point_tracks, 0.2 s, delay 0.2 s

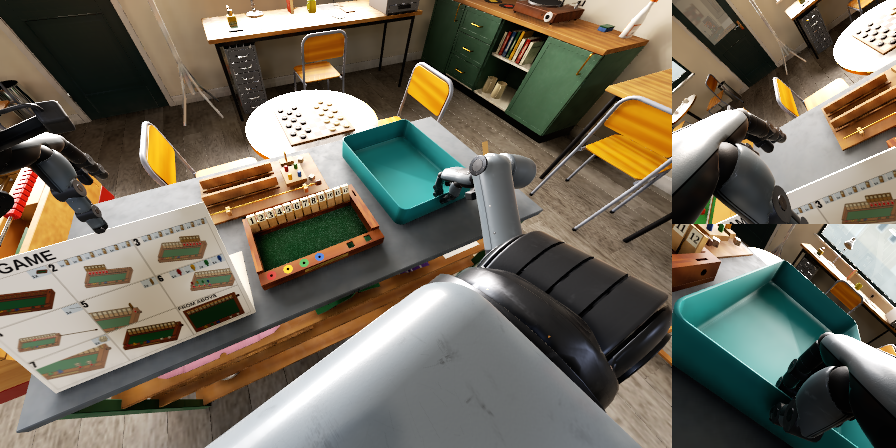R 326 -83 750, -3 55 83, -45 -75 48, 0, tips 17 37 123, 24 53 124, 6 52 124, -13 40 60. L -363 -40 361, 0 59 81, 56 67 -49, 96, tips 17 13 122, 29 -106 123, 6 -107 125, -18 -107 121. Base. Head -34 54. Camera 623, 0 -59 -81
0: (457.4, 167.7, 0.650)
1: (442.1, 198.6, 0.745)
2: (437.9, 194.2, 0.754)
3: (0.017, 0.037, 0.123)
4: (0.024, 0.053, 0.124)
5: (0.006, 0.052, 0.124)
6: (-0.013, 0.040, 0.060)
10: (3.7, 122.3, 0.264)
11: (95.7, 222.3, 0.333)
12: (90.2, 174.2, 0.390)
13: (0.017, 0.013, 0.122)
14: (0.029, -0.106, 0.123)
15: (0.006, -0.107, 0.125)
16: (-0.018, -0.107, 0.121)
base: (0.000, 0.000, 0.000)
head: (-0.594, 0.943)

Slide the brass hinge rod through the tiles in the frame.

0: (456.8, 166.9, 0.650)
1: (441.7, 198.0, 0.746)
2: (437.3, 193.4, 0.755)
3: (0.019, 0.054, 0.117)
4: (0.023, 0.044, 0.121)
5: (0.006, 0.044, 0.120)
6: (-0.013, 0.041, 0.057)
10: (4.0, 122.3, 0.265)
11: (95.9, 222.3, 0.333)
12: (90.3, 174.3, 0.390)
